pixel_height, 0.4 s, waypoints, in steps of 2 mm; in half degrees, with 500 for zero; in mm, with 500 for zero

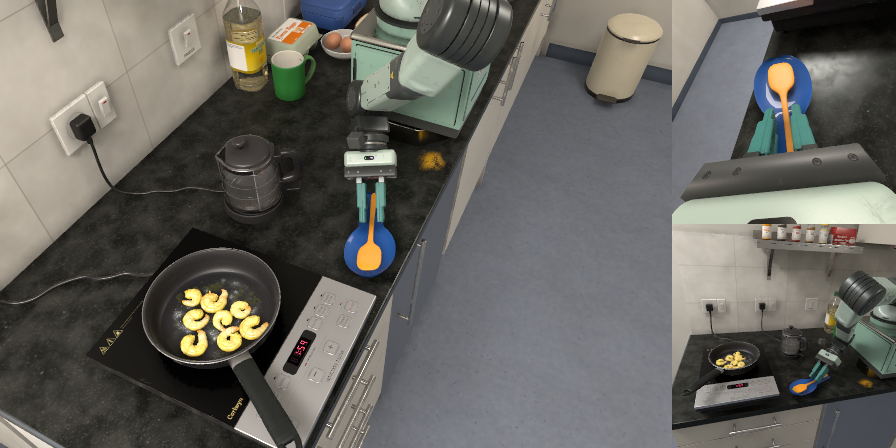R 61 767 696, 1 64 -77, -99 14 10, 23. Camera 1713, -1 75 66, 100 1 0

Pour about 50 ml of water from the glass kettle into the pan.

R370215476500503500500
